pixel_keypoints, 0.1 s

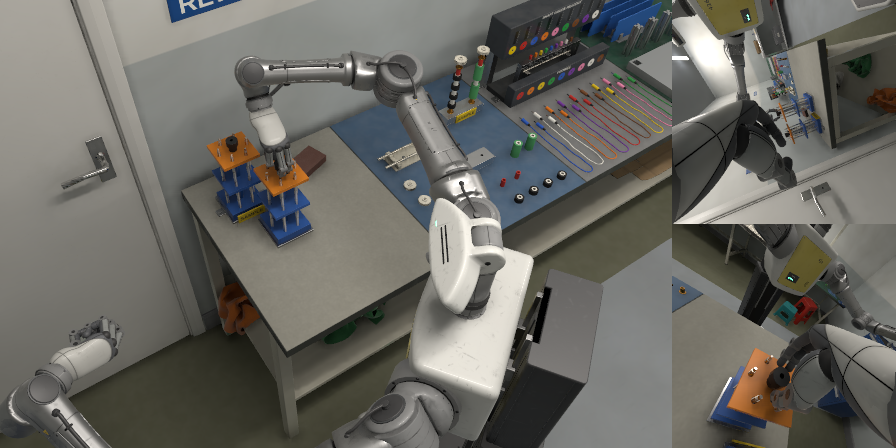R -141 -153 1546, -1 63 78, 42 71 -57, 38, tips 14 23 134, 26 78 135, 7 78 135, -11 43 71. L -484 205 1245, -30 -48 82, -95 25 -20, 8, tips 17 -33 122, 18 -69 124, 7 -46 80, -11 -43 71. Base. Camera 1362, 1 -63 -78

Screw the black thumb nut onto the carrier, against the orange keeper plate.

R440354500439396500448419500t500500500i500500500r500500500 L260709500255652500267647499t500500500i500500500m500500500r500500500 B500500500
